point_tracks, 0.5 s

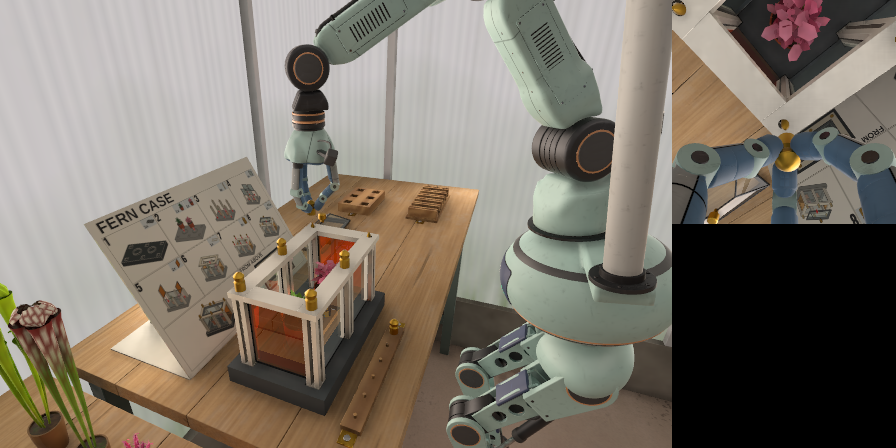R -47 -39 765, 1 91 42, -100 -1 5, 8, tips 0 -10 144, 11 7 145, -11 7 145. Base. Camera 504, -2 -91 -42
0: (308.7, 143.0, 0.715)
1: (318.3, 203.3, 0.764)
2: (304.3, 203.3, 0.766)
3: (0.000, -0.010, 0.144)
4: (0.011, 0.007, 0.145)
5: (-0.011, 0.007, 0.145)
base: (0.000, 0.000, 0.000)

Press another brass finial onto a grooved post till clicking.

0: (309.6, 157.0, 0.725)
1: (328.5, 215.6, 0.774)
2: (295.7, 215.3, 0.777)
3: (0.000, 0.024, 0.116)
4: (-0.030, -0.017, 0.098)
5: (0.031, -0.016, 0.098)
